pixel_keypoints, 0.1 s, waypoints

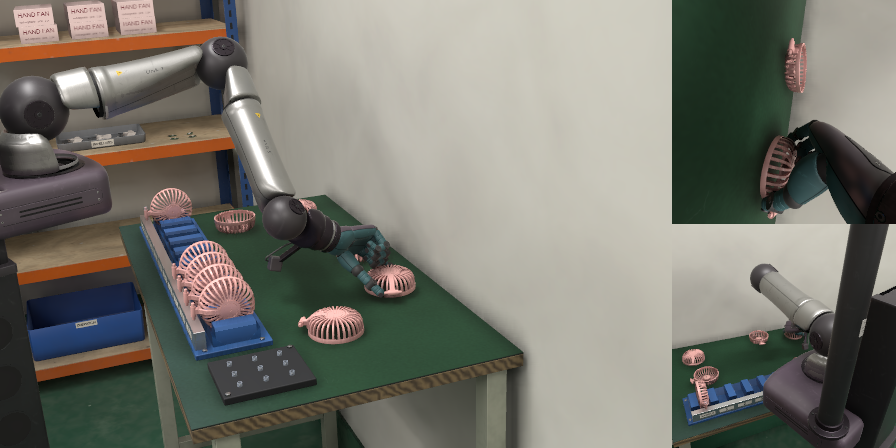R 92 102 1554, 73 68 -2, 34 -34 88, 59, tips 15 -3 125, 15 97 126, 6 44 66, -10 41 58, -21 39 53. Base. Camera 1408, -5 -94 -32

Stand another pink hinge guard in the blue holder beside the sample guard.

R493496502535571506545552498t500513501i500490502m500500498r500500500l500501499 B500500500
